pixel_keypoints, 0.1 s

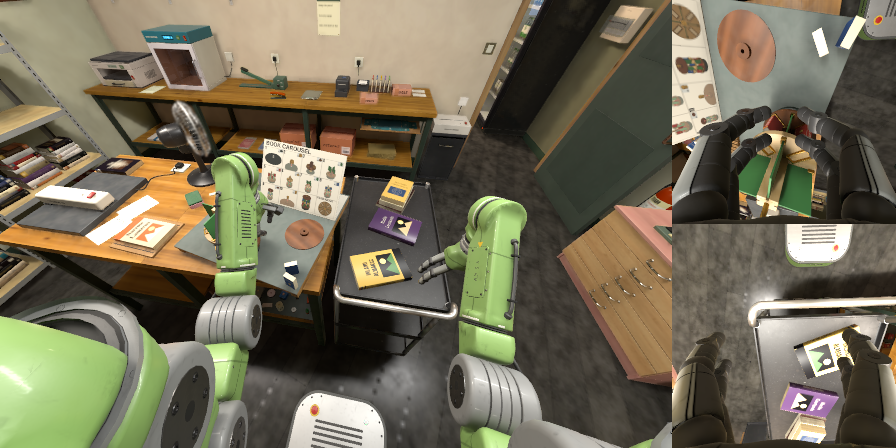R 319 156 635, 0 67 74, -98 -13 12, 126, tips 18 -74 147, 18 74 147, -18 74 147, -18 -74 147. L -239 2 715, -8 45 89, -24 86 -46, 28, tips 19 22 146, 18 -22 146, -18 -22 146, -18 22 146. Base. Head 10 48. Camera 793, 0 -67 -74

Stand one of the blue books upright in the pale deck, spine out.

R629545501 L436486527437526514441503523t500500500i500500500m500500500r500500500 B500500500
